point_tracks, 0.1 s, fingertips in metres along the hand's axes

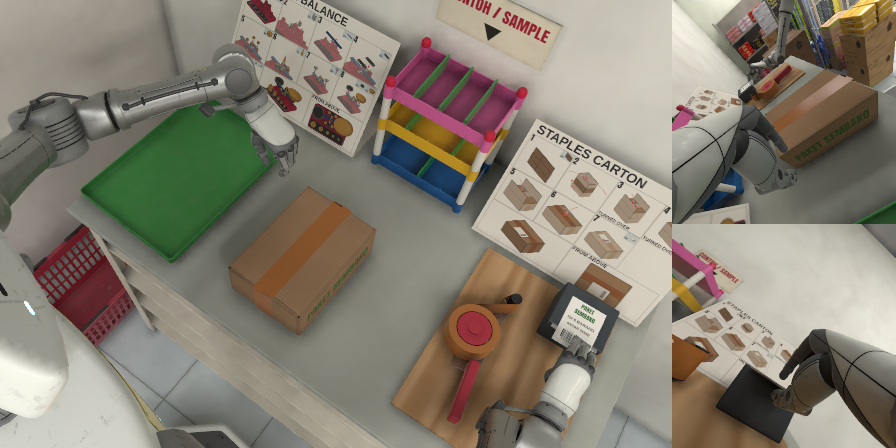R 473 249 1184, 46 -35 82, 34 -79 -52, 9, tips 16 33 134, 16 68 136, 6 47 80, -11 44 71. L -132 -124 1253, -7 50 86, -79 -55 26, 17, tips 15 -28 134, 17 -74 135, 7 -47 80, -11 -43 71. Base. Camera 2024, 6 -50 -86
0: (561.4, 380.2, 1.086)
1: (566.2, 351.3, 1.192)
2: (573.9, 341.7, 1.177)
3 thumb: (0.016, 0.033, 0.134)
4 index: (0.016, 0.068, 0.136)
5 middle: (0.006, 0.047, 0.080)
6 ring: (-0.011, 0.044, 0.071)
10: (271.4, 128.9, 1.150)
11: (266.4, 160.3, 1.258)
12: (279.5, 169.4, 1.249)
13 thumb: (0.015, -0.028, 0.134)
14 index: (0.017, -0.074, 0.135)
15 middle: (0.007, -0.047, 0.080)
16 ring: (-0.011, -0.043, 0.071)
base: (0.000, 0.000, 0.000)

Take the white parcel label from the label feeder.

0: (561.3, 379.9, 1.086)
1: (566.7, 350.3, 1.191)
2: (573.1, 342.3, 1.178)
3 thumb: (0.016, 0.036, 0.134)
4 index: (0.017, 0.063, 0.135)
6 ring: (-0.011, 0.044, 0.072)
10: (271.5, 128.8, 1.150)
11: (266.5, 160.3, 1.258)
12: (279.4, 169.3, 1.249)
13 thumb: (0.014, -0.027, 0.134)
14 index: (0.016, -0.074, 0.136)
15 middle: (0.007, -0.048, 0.080)
